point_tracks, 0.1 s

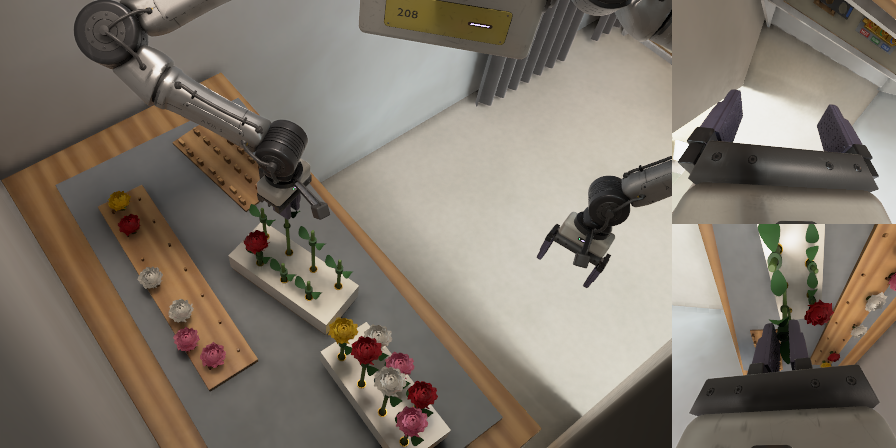R -95 -35 1271, -2 54 84, -60 67 -44, 15. L 470 83 1351, -23 73 65, -79 -53 31, 94. Base. Camera 2131, 2 -54 -84
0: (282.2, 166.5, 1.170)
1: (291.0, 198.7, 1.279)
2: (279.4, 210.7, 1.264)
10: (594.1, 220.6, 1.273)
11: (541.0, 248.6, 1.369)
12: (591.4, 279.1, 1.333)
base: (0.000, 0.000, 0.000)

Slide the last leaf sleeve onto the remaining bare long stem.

0: (281.7, 169.8, 1.178)
1: (289.7, 202.4, 1.286)
2: (279.8, 212.7, 1.273)
10: (593.9, 220.6, 1.273)
11: (540.8, 248.6, 1.369)
12: (591.2, 279.1, 1.333)
